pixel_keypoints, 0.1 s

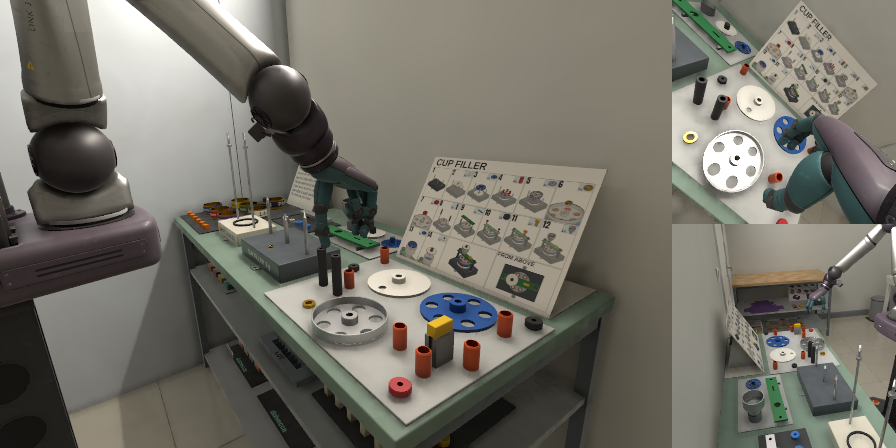R 12 16 595, 4 96 28, 73 -22 65, 61, tips 15 8 124, 24 84 126, 6 85 125, -10 40 66, -21 39 60. Base. Camera 382, -5 -96 -28

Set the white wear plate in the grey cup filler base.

R524421605510529606539514593t500503500i500499500m501499500r500500500l500500499
